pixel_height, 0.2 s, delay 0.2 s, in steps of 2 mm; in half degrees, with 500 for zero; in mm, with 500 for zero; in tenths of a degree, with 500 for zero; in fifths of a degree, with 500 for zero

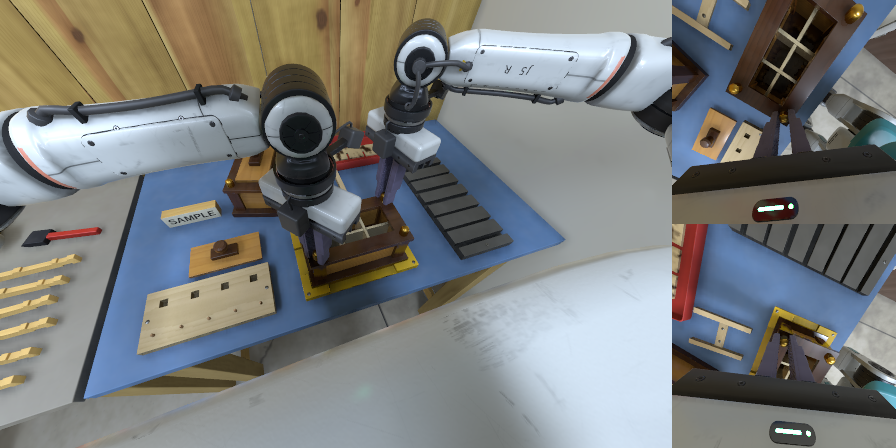R 108 363 345, 0 100 0, 53 0 -85, 16. L -35 362 199, 0 100 0, 85 0 -53, 17. Base. Head -19 54. Camera 1341, 0 81 59, 100 0 0

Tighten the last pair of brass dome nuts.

R384194489500612500484 L316252489500612500483 B500500500
